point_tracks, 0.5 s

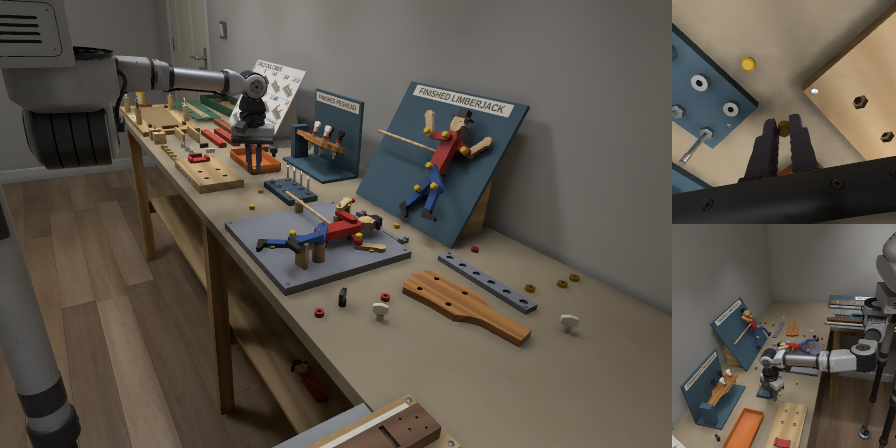R -229 -158 1221, -5 90 43, -100 -3 -6, 13. Base. Camera 440, 5 -90 -43
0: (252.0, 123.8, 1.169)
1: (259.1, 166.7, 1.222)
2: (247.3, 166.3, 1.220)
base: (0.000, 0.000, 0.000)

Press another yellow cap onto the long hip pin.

0: (266.1, 106.8, 1.052)
1: (270.8, 155.0, 1.105)
2: (262.8, 154.7, 1.104)
